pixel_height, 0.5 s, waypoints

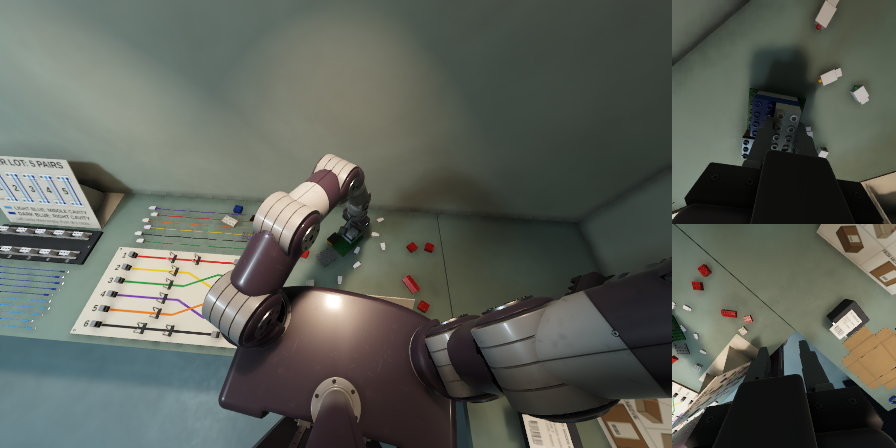R 468 523 92, 1 100 0, 75 -1 -66, 42. L 74 860 468, 0 100 0, 70 0 -71, 30. Base. Head 12 60. Camera 927, 0 87 50, 100 0 0

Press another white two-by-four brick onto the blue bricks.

R562311404 L353231057500500500470 B500500500
